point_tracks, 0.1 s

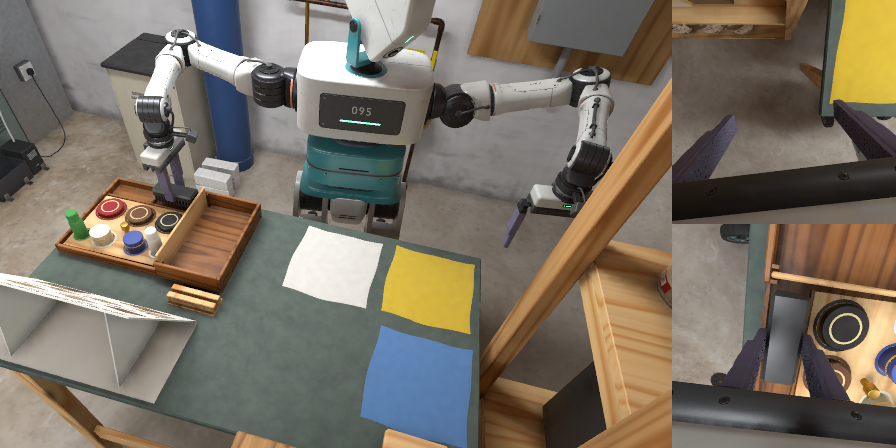R -451 -94 1192, -7 68 73, -24 70 -68, 45. L 480 49 1025, -7 68 73, -99 -11 1, 128. Base. Camera 898, 7 -68 -73
0: (164.4, 155.2, 1.105)
1: (179.6, 182.0, 1.214)
2: (168.1, 197.1, 1.170)
10: (556.5, 207.8, 0.938)
11: (503.7, 239.8, 1.026)
12: (565.1, 246.6, 1.025)
base: (0.000, 0.000, 0.000)

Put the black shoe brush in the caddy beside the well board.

0: (165.1, 157.5, 1.110)
1: (179.7, 184.5, 1.218)
2: (169.2, 198.5, 1.177)
